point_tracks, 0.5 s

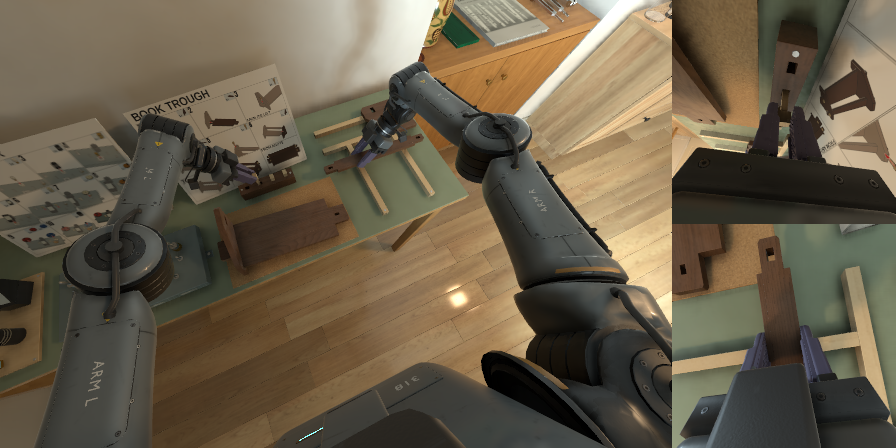R 79 -227 776, -53 50 68, -39 -86 33, 40. L -274 -151 713, 47 13 87, -39 -86 33, 17. Base. Camera 703, 0 -36 -93
0: (381.1, 130.4, 0.695)
1: (361.5, 164.3, 0.767)
2: (354.2, 151.2, 0.786)
10: (213.3, 161.8, 0.608)
11: (247.4, 171.0, 0.719)
12: (250.5, 180.1, 0.707)
base: (0.000, 0.000, 0.000)

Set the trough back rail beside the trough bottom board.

0: (356.4, 143.0, 0.642)
1: (336.0, 176.6, 0.713)
2: (330.1, 164.5, 0.729)
10: (179.8, 160.4, 0.529)
11: (223.3, 174.3, 0.639)
12: (224.9, 179.9, 0.633)
